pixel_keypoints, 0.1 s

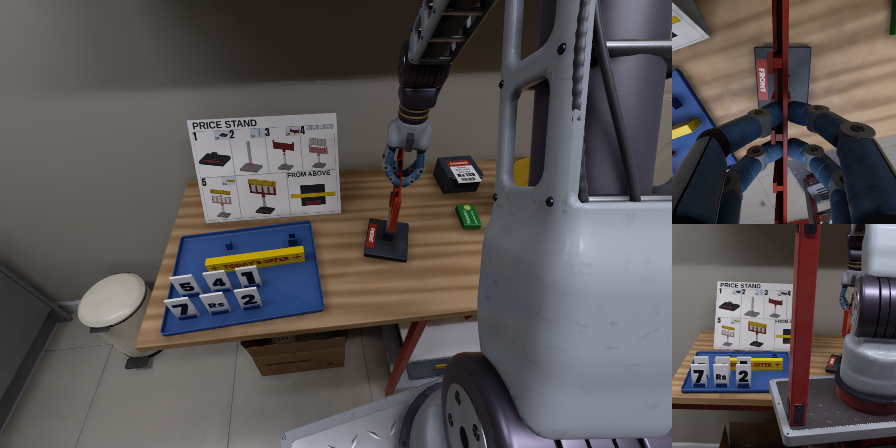R 153 -113 733, -1 68 74, 99 13 -11, 0, tips 18 -5 146, 18 8 145, -18 7 146, -18 -6 146. Base. Head -17 47. Camera 1505, 0 -68 -73

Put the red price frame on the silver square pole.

R572360500t500499500i500501500m500501500r500499500 B500500500
